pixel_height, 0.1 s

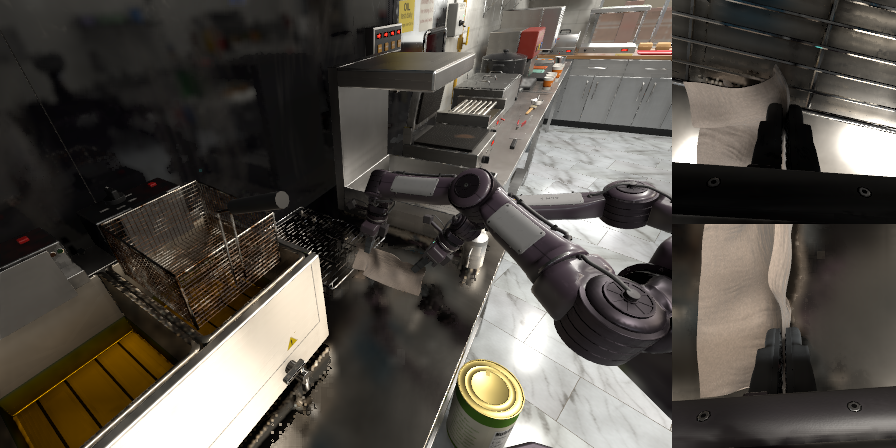R 207 694 769, -58 80 13, 48 21 85, 3. L 63 673 854, -19 98 3, 49 7 87, 3. Camera 720, -4 55 83, 100 7 0

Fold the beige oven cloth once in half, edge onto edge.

R416267026500500500502 L368247047500500500497
